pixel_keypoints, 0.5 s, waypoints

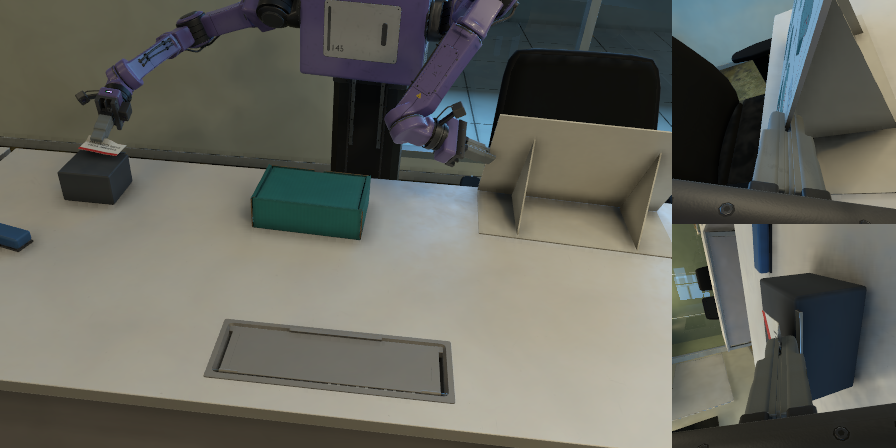R -563 -202 1447, -11 83 -55, -12 54 83, 0. L 341 -153 1370, 91 30 27, -16 88 -44, 3. Base. Camera 1483, 4 -84 -55

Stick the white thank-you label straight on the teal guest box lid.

R277306491261358494263364490 L571366506618397507618389504 B500500500
